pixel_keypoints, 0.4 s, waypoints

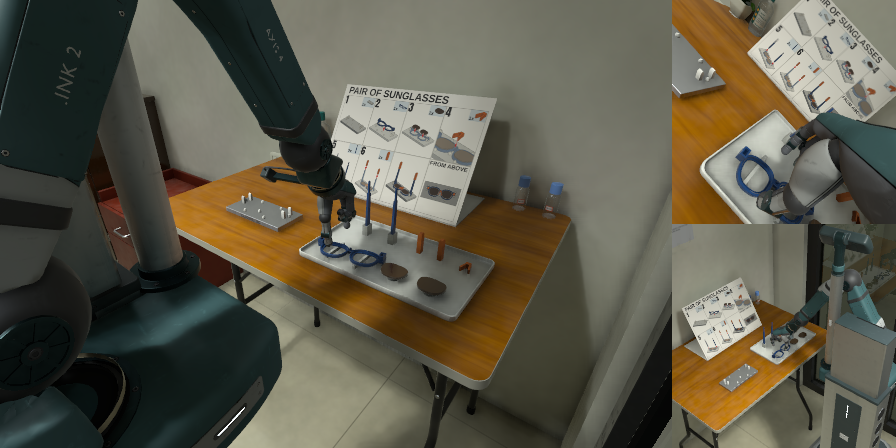R 4 13 754, 2 87 49, 50 -43 75, 38, tips 15 10 124, 16 84 126, 6 44 74. Base. Camera 433, -2 -88 -48

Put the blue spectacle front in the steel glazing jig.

R501454525495547521510523525t500500500i500500500m500500500 B500500500
